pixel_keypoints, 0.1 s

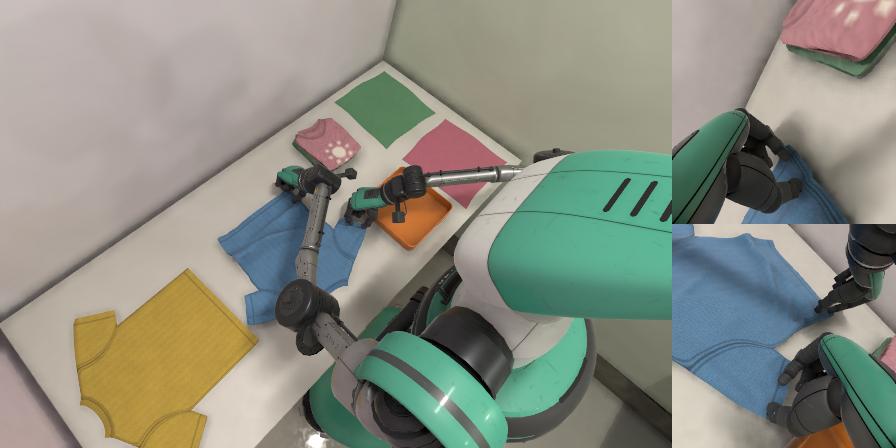R 61 -1 1107, -13 60 79, -96 -26 4, 11, tips 15 28 125, 15 65 125, 7 44 74, -10 40 66, -22 39 59. L -126 -84 1130, -33 55 76, 46 80 -38, 11, tips 15 -28 125, 16 -65 126, 6 -44 74, -10 -40 66, -21 -39 59. Base. Camera 992, 10 -46 -88

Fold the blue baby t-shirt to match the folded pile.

R528456502527501501513496502t500500499i499500500m500500500r500500500l500500500 L466414502t500500500i500500500m500500501r500500500l500500500 B500500500
